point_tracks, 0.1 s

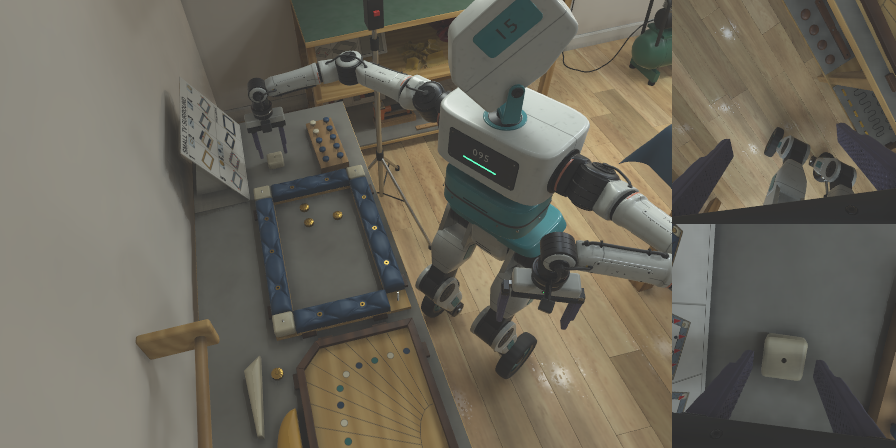R -223 -257 1791, 10 64 76, 97 -23 7, 74. L 447 217 1154, 10 63 77, -98 -9 20, 128. Base. Camera 1242, -10 -64 -76
0: (265.3, 123.9, 1.700)
1: (259.1, 153.6, 1.788)
2: (285.2, 147.7, 1.794)
10: (541.7, 289.7, 1.062)
11: (496.9, 313.6, 1.169)
12: (565.1, 321.8, 1.139)
base: (0.000, 0.000, 0.000)

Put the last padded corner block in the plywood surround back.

0: (265.5, 124.6, 1.702)
1: (259.3, 154.1, 1.790)
2: (285.3, 148.3, 1.796)
10: (541.6, 289.7, 1.062)
11: (496.9, 313.7, 1.169)
12: (565.1, 321.9, 1.139)
